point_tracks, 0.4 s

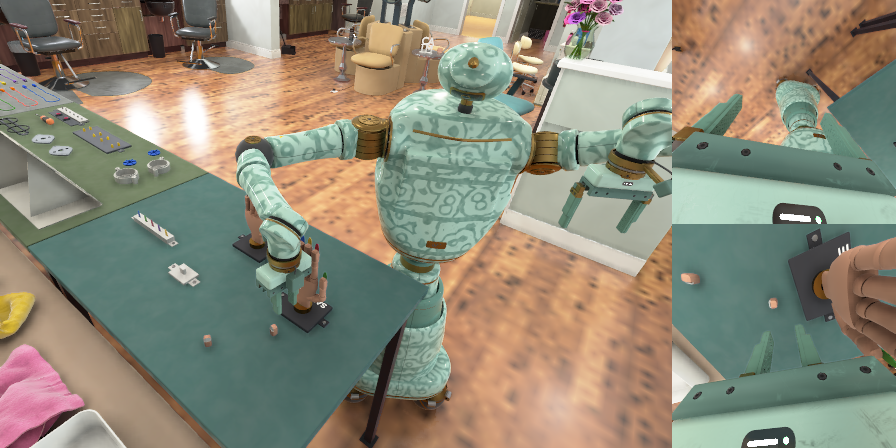R -113 176 833, -7 81 58, 71 -37 60, 32. L 529 -1 769, -7 81 58, -100 -9 1, 110. Base. Camera 749, 7 -81 -58
0: (283.5, 261.8, 0.763)
1: (274.6, 308.2, 0.817)
2: (293.0, 296.6, 0.848)
10: (623.1, 170.1, 0.699)
11: (561.3, 219.6, 0.769)
12: (624.8, 225.2, 0.769)
base: (0.000, 0.000, 0.000)

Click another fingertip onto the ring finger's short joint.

0: (270.6, 278.4, 0.799)
1: (261.7, 321.1, 0.855)
2: (281.5, 311.5, 0.882)
10: (623.2, 170.4, 0.699)
11: (561.4, 219.9, 0.769)
12: (624.9, 225.4, 0.769)
